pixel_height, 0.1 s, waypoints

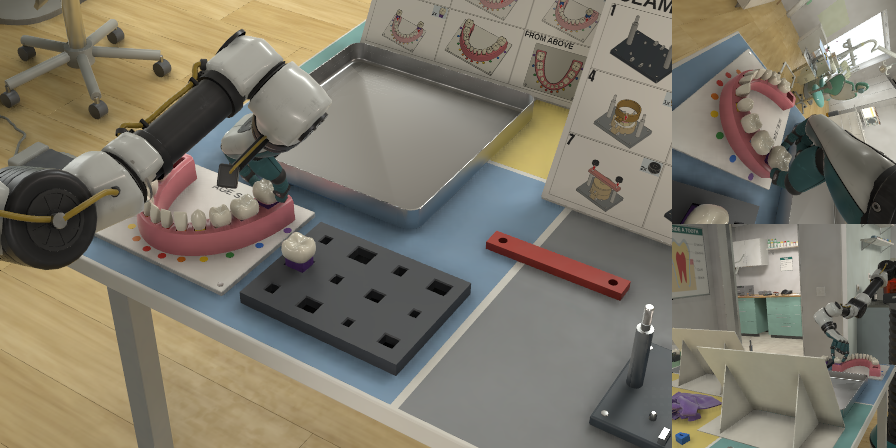R -108 819 1160, 22 94 26, -74 -1 67, 19, tips 15 24 124, 15 70 125, 6 45 63, -10 43 56, -22 42 51. Base. Camera 884, -1 60 80, 100 2 0

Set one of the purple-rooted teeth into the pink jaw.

R266191057500500500485t500510498i501489498m500499500r500500500l501500500 B500501500
